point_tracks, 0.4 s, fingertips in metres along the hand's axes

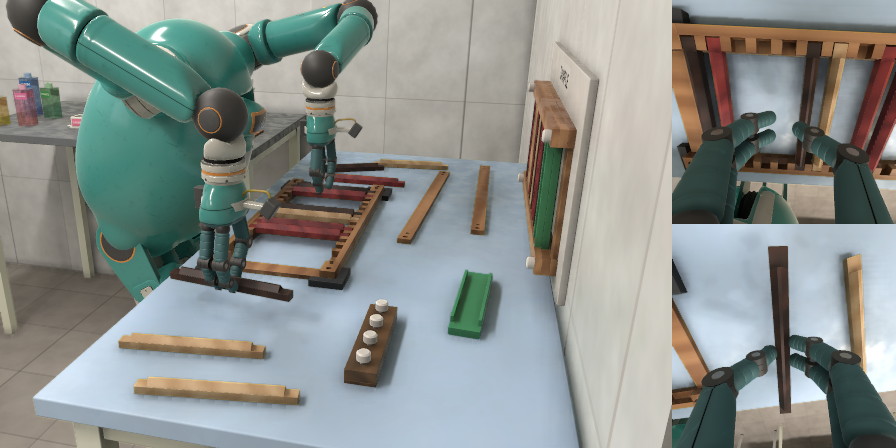R -153 77 921, -1 94 35, -35 32 -88, 11, tips 0 -16 145, 12 13 147, -12 12 147. L -30 -83 1325, 1 93 37, -24 36 -90, 17, tips 0 18 145, 12 -17 147, -12 -17 147. Base. Camera 458, 1 -94 -35
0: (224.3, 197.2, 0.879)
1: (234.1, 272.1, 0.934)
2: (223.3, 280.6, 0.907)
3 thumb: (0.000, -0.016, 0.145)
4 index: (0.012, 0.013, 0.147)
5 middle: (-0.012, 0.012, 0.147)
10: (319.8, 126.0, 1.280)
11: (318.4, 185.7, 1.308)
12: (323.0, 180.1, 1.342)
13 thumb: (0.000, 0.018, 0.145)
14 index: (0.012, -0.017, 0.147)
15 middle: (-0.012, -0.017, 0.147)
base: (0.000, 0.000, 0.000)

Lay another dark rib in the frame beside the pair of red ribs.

0: (248.4, 173.7, 0.954)
1: (255.4, 245.3, 1.005)
2: (249.9, 250.1, 0.987)
3 thumb: (0.000, -0.004, 0.141)
4 index: (0.012, 0.004, 0.143)
5 middle: (-0.012, 0.004, 0.143)
10: (336.2, 117.2, 1.349)
11: (334.3, 174.1, 1.376)
12: (338.4, 169.2, 1.410)
